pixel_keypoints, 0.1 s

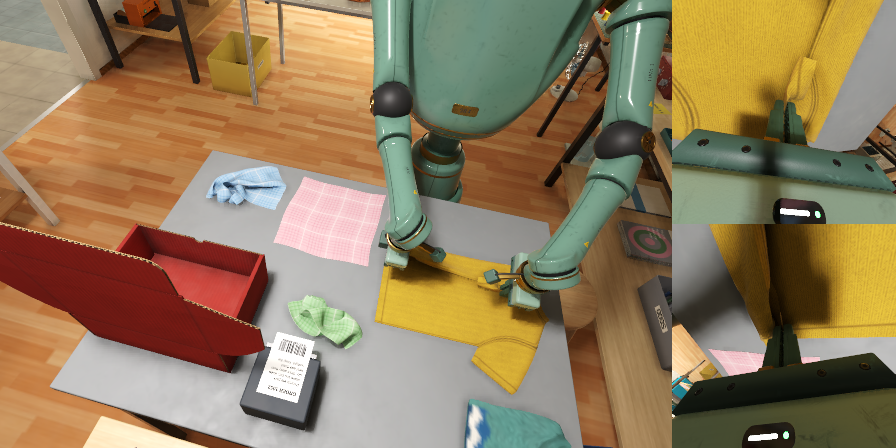R 144 75 921, 1 34 94, -24 91 -33, 2. L 401 158 872, 1 37 93, 24 -90 36, 4. Base. Camera 784, 6 -62 -79

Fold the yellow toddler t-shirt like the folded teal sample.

R564522497556542495555550497 L692579500668589501667607498 B500500500
